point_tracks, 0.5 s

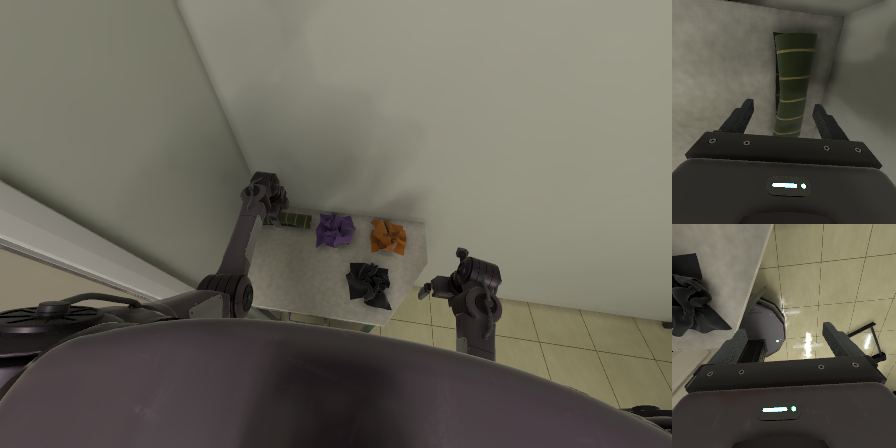R 319 226 678, 0 54 84, 99 13 -8, 110. L -213 -38 877, 2 42 91, 16 -90 41, 86. Base. Head 9 57. Camera 1598, 0 -54 -84
0: (458.7, 285.5, 0.577)
1: (418.4, 294.3, 0.684)
2: (462.5, 301.0, 0.673)
10: (272.3, 197.3, 0.768)
11: (284.0, 201.8, 0.899)
12: (277.1, 225.6, 0.855)
base: (0.000, 0.000, 0.000)
head: (0.152, 0.998)

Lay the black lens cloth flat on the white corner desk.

0: (453.6, 284.3, 0.581)
1: (417.3, 298.6, 0.679)
2: (454.7, 294.8, 0.685)
10: (277.5, 203.4, 0.751)
11: (292.7, 210.3, 0.877)
12: (278.1, 230.7, 0.837)
